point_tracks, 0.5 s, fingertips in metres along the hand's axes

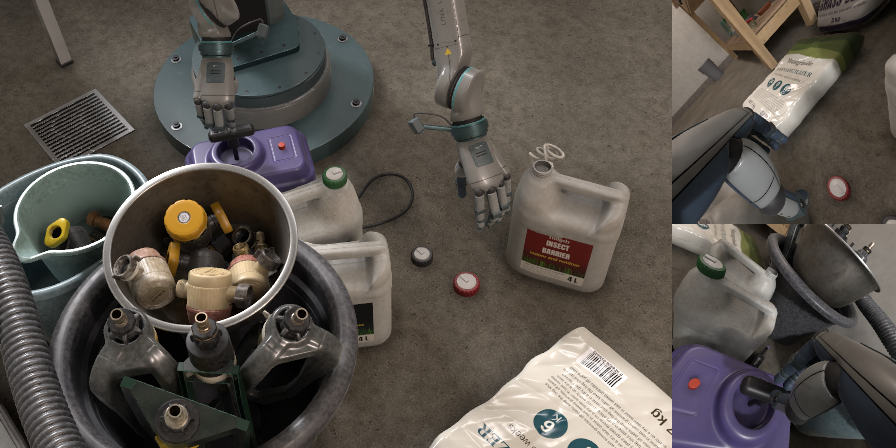R -205 -194 1646, 5 63 77, -4 77 -63, 8, tips 15 36 122, 21 59 122, 4 59 123, -12 60 119, -27 62 108. L 246 -30 1523, 5 64 77, -39 -70 60, 65, tips 15 -8 122, 21 -87 123, 4 -88 123, -12 -88 119, -28 -88 105. Camera 1410, -5 -64 -77
0: (220.2, 75.5, 1.553)
1: (230.4, 118.0, 1.654)
2: (228.7, 128.1, 1.637)
3 thumb: (0.015, 0.036, 0.122)
4 index: (0.021, 0.059, 0.122)
5 middle: (0.004, 0.059, 0.123)
6 ring: (-0.012, 0.060, 0.119)
7 little: (-0.027, 0.062, 0.108)
10: (477.7, 159.8, 1.431)
11: (460.9, 190.2, 1.549)
12: (483.8, 222.6, 1.498)
13 thumb: (0.015, -0.008, 0.122)
14 index: (0.021, -0.087, 0.123)
15 middle: (0.004, -0.088, 0.123)
16 ring: (-0.012, -0.088, 0.119)
17 little: (-0.028, -0.088, 0.105)

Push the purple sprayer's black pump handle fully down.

0: (220.5, 76.6, 1.556)
1: (230.6, 118.9, 1.657)
2: (228.8, 129.2, 1.639)
3 thumb: (0.016, 0.035, 0.123)
6 ring: (-0.013, 0.060, 0.119)
7 little: (-0.027, 0.061, 0.108)
10: (477.6, 159.8, 1.431)
11: (460.8, 190.1, 1.549)
12: (483.8, 222.7, 1.498)
13 thumb: (0.015, -0.007, 0.122)
14 index: (0.021, -0.088, 0.123)
